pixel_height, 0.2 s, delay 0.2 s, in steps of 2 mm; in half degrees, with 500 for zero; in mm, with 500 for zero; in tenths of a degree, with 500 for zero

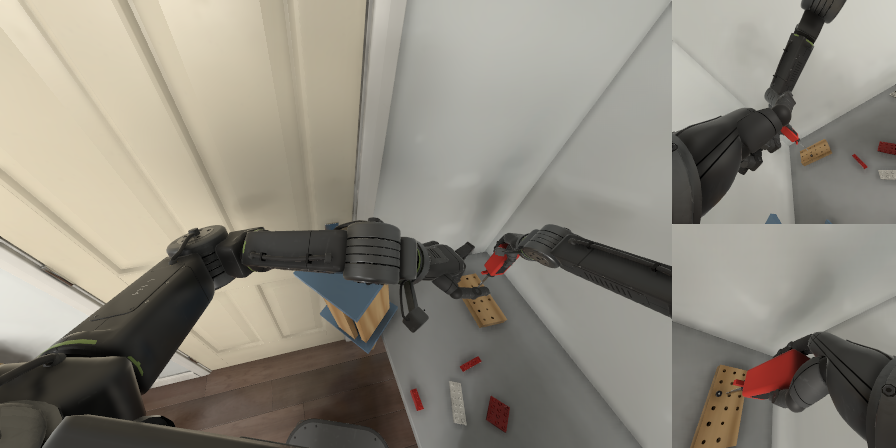R 475 571 399, 12 99 -2, 27 -1 96, 37, tips 10 19 104, 27 65 108, 8 72 108, -12 58 104, -23 56 92. L 184 384 208, 28 96 4, -89 28 -37, 0, tips 62 -73 57, 18 -35 53, -1 -75 65, -8 -31 49, -17 -31 46. Base. Camera 1597, 0 73 68, 100 0 0

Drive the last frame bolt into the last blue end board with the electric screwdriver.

R500259507501500500485t504532488i497489499m497477494r500498499l500500500 L443284609500498497500t500500500i500500500m500501499r500500500l500500500 B500500500
